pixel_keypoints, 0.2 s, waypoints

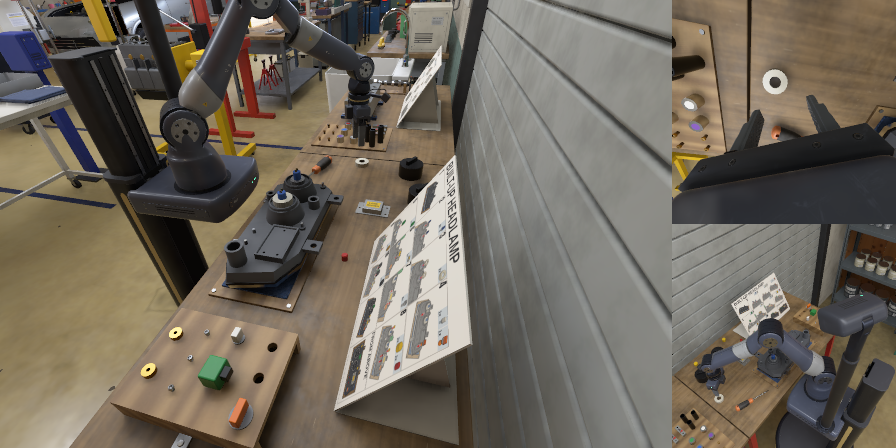R 78 -295 1079, 3 78 62, 20 60 -77, 64. Base. Camera 1417, -3 -78 -63

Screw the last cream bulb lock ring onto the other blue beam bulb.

R525327527520371524528385527 B500500500
